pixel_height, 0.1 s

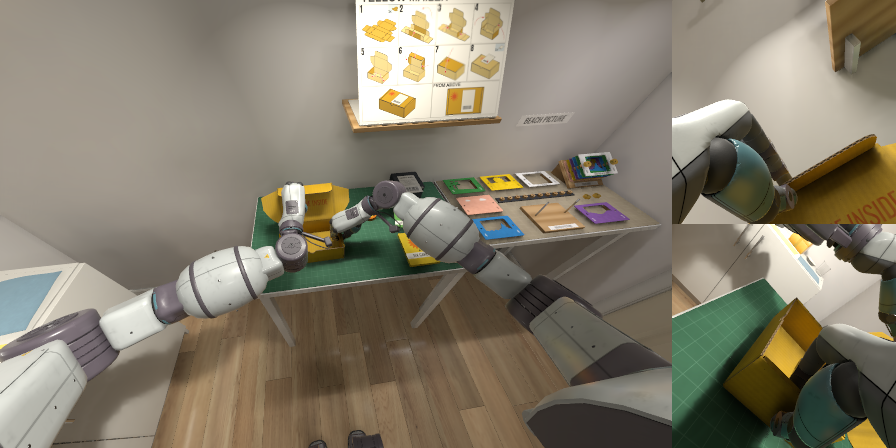R 15 648 509, -17 96 21, -97 -12 -22, 0, tips 22 46 152, 24 70 154, 9 55 78. L -131 497 580, -13 49 86, 8 87 -48, 0, tips 22 -48 153, 25 -67 155, 9 -55 79. Base. Head -9 49. Camera 686, 0 75 66, 100 0 0

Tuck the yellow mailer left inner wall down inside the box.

R339237032499500500500t502513496i502487495m500500500 L296191192493500499500t503480492i505522491m500501501 B500500500 E500500
